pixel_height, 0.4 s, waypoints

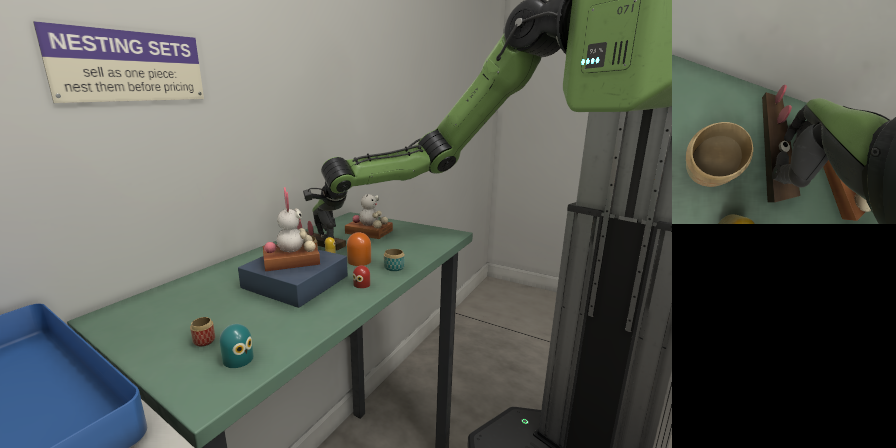R -47 361 1034, 4 100 2, -36 -1 93, 10, tips 17 29 106, 17 65 108, 6 43 74, -10 40 66. Base. Camera 376, -1 29 96, 100 5 0

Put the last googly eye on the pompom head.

R324239013500500500501t500500500i500501500m500500499r500500500 B500500500
